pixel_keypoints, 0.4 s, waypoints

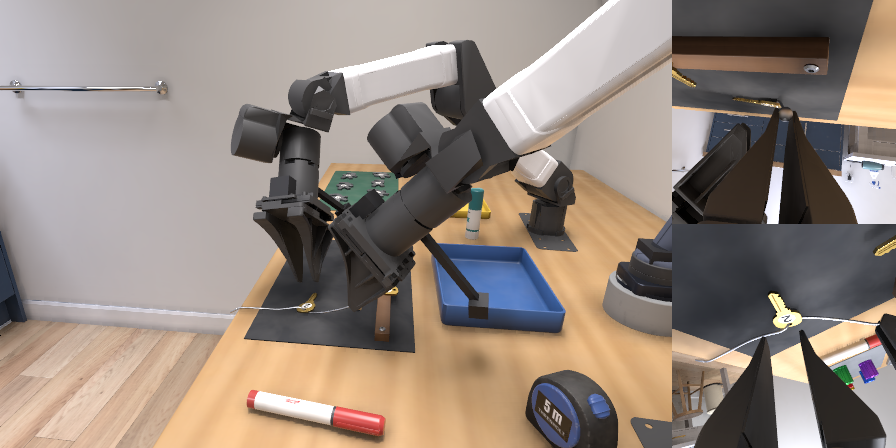R -40 70 616, -4 96 -27, 91 -7 -40, 23. L 28 97 546, -62 57 55, -45 32 -83, 9. Camera 328, 0 -93 -36

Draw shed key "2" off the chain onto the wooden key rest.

R481464471461587501487591510 L591538500518622503525608497
